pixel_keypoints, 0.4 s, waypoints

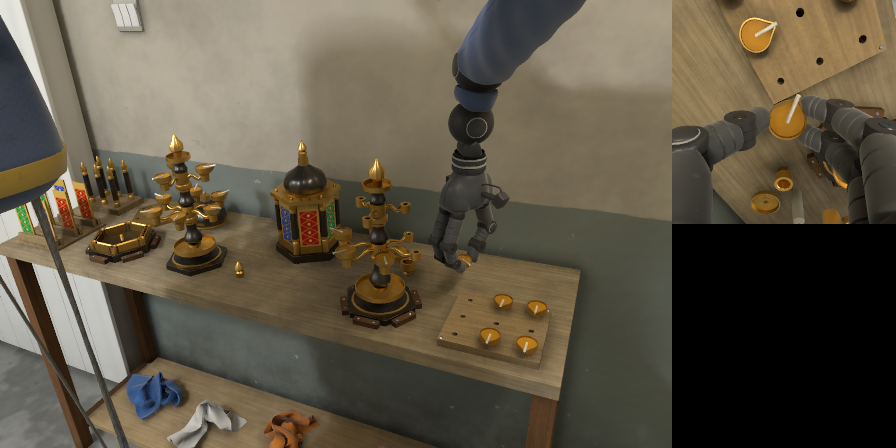R 246 62 1060, 5 90 43, -83 28 -48, 24, tips 0 -23 176, 15 23 177, -15 24 177. Camera 643, -6 -90 -44

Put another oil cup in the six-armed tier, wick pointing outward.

R619441499618524500613533497t500517494i500486496m500485495
